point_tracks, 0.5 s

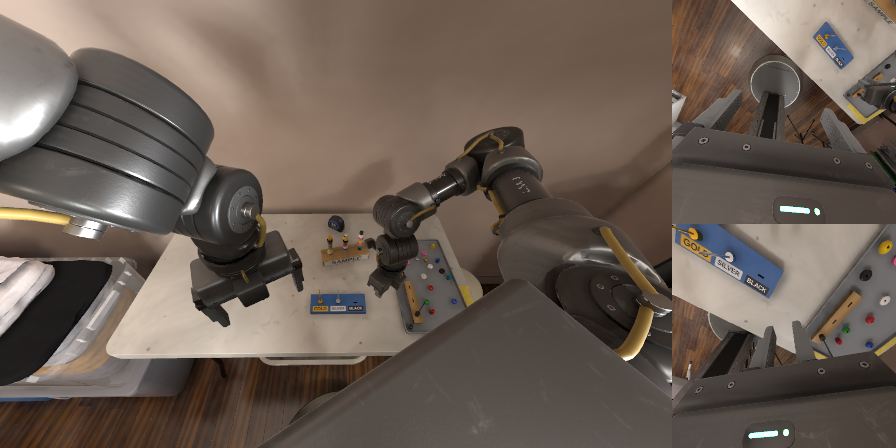R 137 194 671, 0 68 73, 71 -52 49, 24. L -117 121 365, 0 68 73, 88 -35 32, 110. Base. Camera 780, 0 -68 -73
0: (388.6, 266.8, 0.583)
1: (376.7, 293.8, 0.660)
2: (385.8, 283.9, 0.682)
10: (238.5, 255.5, 0.277)
11: (299.5, 281.3, 0.386)
12: (219.4, 318.2, 0.344)
base: (0.000, 0.000, 0.000)

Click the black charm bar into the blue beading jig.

0: (415.9, 272.3, 0.582)
1: (398.8, 296.2, 0.665)
2: (411.5, 290.9, 0.676)
10: (238.6, 255.5, 0.277)
11: (299.5, 281.3, 0.386)
12: (219.5, 318.1, 0.344)
